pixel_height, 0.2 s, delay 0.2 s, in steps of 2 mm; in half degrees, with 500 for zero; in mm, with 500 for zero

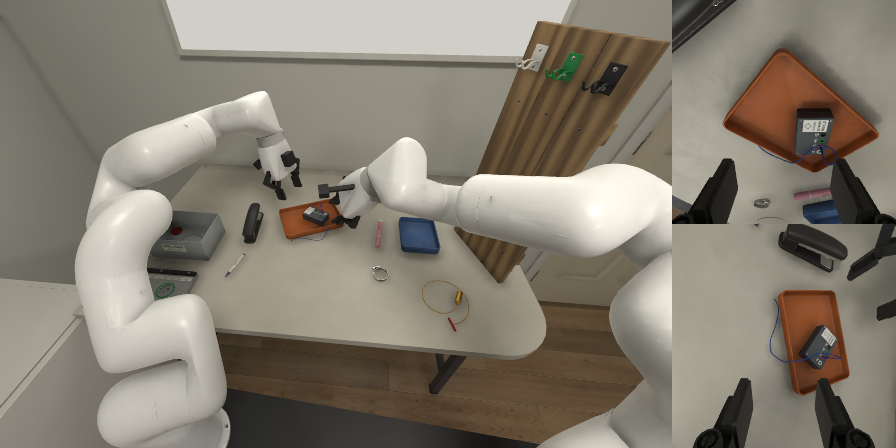R 7 473 570, -52 79 33, -13 -45 88, 50. L -149 506 716, 24 96 -14, 51 0 86, 72. Camera 1512, 0 68 73, 100 0 0

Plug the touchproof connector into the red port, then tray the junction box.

R338209520 L285185507499500500500
